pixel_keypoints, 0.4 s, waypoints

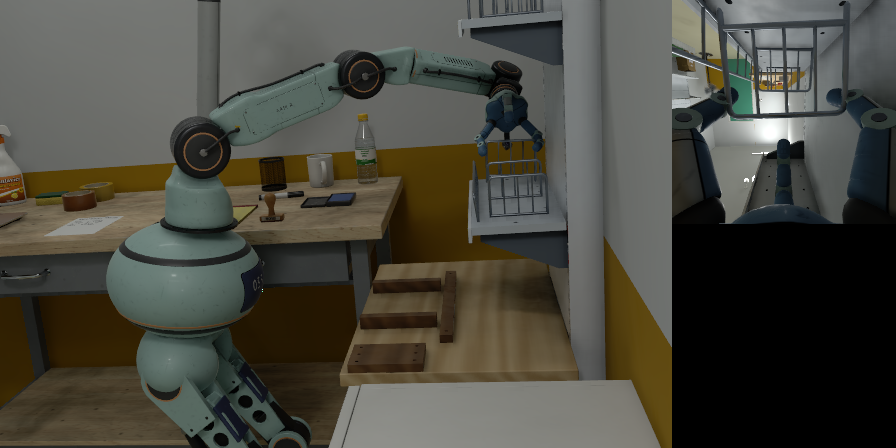R 356 -182 1699, -10 58 -81, 78 -46 -42, 93, tips 0 -64 146, 52 30 146, -34 19 146. Base. Camera 1337, -9 -97 -23

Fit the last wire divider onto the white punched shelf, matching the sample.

R666327489650391490690354491t499513501i488482500m500501500
